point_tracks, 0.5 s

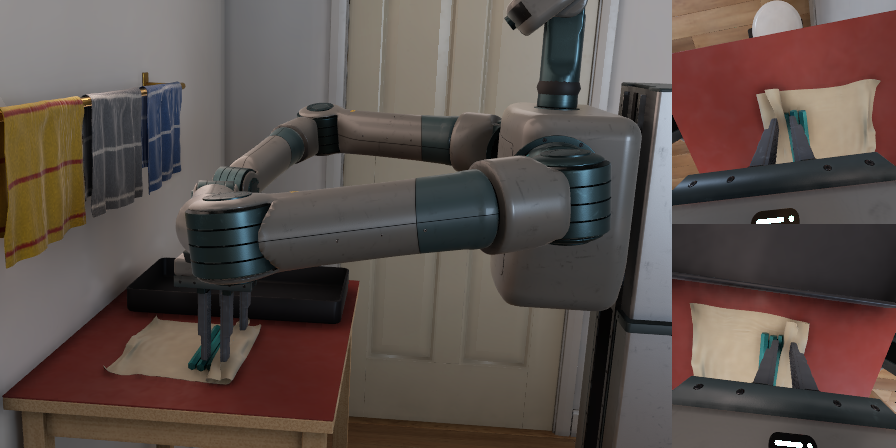R -190 184 1418, -3 97 23, 99 6 -10, 21. L -204 217 1276, -4 97 23, -99 -6 10, 21. Base. Camera 539, 3 -97 -23
0: (234.2, 259.6, 1.390)
1: (223.4, 320.1, 1.420)
2: (244.8, 321.6, 1.416)
10: (214.8, 283.4, 1.249)
11: (202.7, 350.1, 1.278)
12: (226.4, 352.0, 1.274)
base: (0.000, 0.000, 0.000)

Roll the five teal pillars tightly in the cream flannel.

0: (234.2, 261.8, 1.390)
1: (223.4, 322.2, 1.420)
2: (244.8, 323.8, 1.416)
10: (215.2, 285.6, 1.250)
11: (203.0, 352.2, 1.279)
12: (226.7, 354.2, 1.275)
